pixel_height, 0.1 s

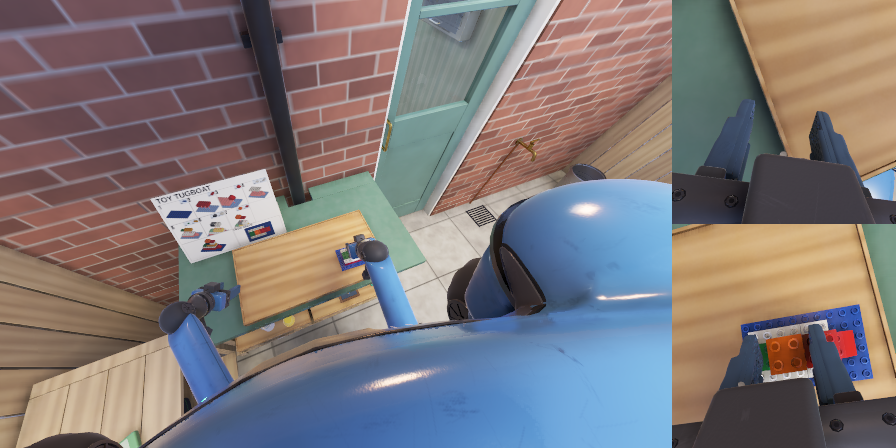R 71 773 403, -18 82 54, 95 1 31, 42. L -371 773 234, 9 82 57, 99 0 -15, 50. Base. Camera 897, 0 84 54, 100 0 0

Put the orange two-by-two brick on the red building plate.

R354243138 L228287124 B500500500
